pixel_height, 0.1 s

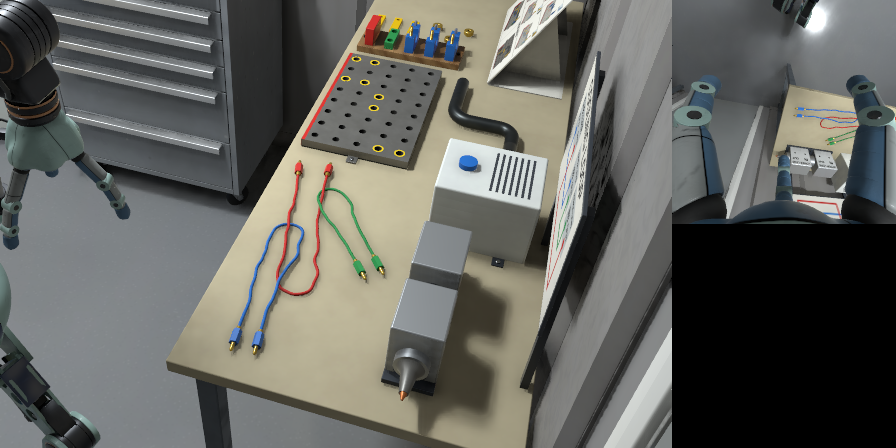R -338 684 737, 0 100 0, 57 0 82, 142, tips 0 -82 147, 71 41 147, -71 41 147. Base. Camera 1053, 3 69 72, 100 -4 0

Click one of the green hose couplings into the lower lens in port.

R062203369 B500526520
